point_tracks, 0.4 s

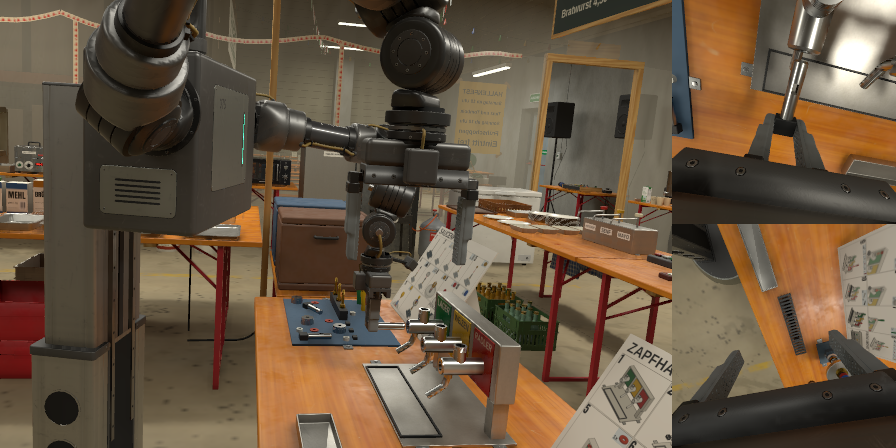R 78 30 634, -7 99 15, 99 5 9, 110. L 77 217 1244, -7 99 15, 15 16 -98, 25. Base. Camera 1287, 7 -99 -15
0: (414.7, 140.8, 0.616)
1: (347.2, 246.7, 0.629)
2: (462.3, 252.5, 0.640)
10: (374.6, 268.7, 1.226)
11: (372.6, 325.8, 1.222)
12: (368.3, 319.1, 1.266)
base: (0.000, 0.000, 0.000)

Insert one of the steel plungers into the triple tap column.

0: (414.7, 140.7, 0.616)
1: (347.2, 246.7, 0.629)
2: (462.3, 252.5, 0.640)
10: (379.4, 268.2, 1.228)
11: (376.4, 324.6, 1.227)
12: (372.7, 319.0, 1.264)
